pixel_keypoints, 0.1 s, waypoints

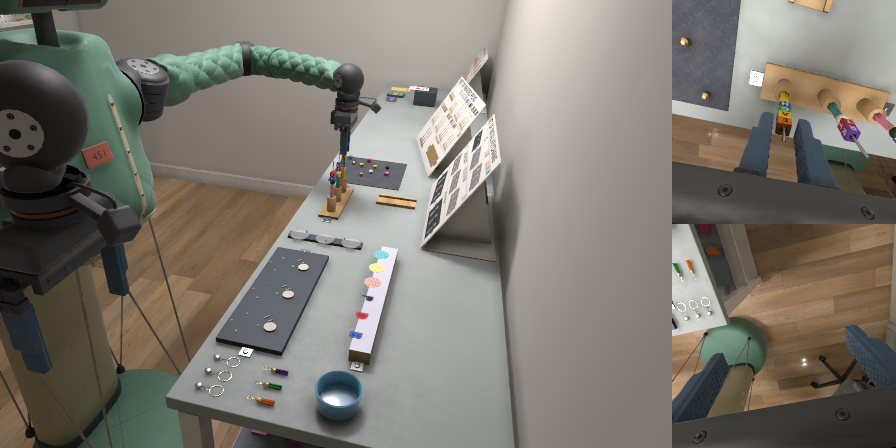R -259 96 495, -5 87 49, -23 46 -86, 110. L 27 -227 1477, -4 87 48, -24 46 -86, 21. Base. Camera 1526, 4 -87 -48

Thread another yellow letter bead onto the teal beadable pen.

R219484500285584500199707500 L511311491507373492510367492 B500500500
